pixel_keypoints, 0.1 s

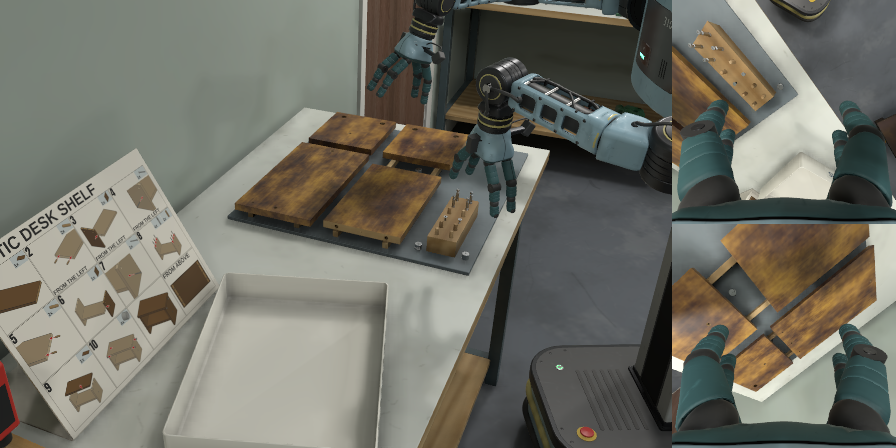R 141 -298 1752, -33 86 40, -79 -2 -61, 112, tips 19 -66 131, 19 66 131, -19 66 131, -19 -66 131. L 271 -65 1443, -4 80 60, 45 56 -70, 112, tips 19 66 131, 19 -66 131, -19 -66 131, -19 66 131. Base. Camera 869, 1 -86 -52

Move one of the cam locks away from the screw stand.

R581227500582307500539297500t500500500i500500500m500500500r500500500 L648360507651474496622421505 B500500500
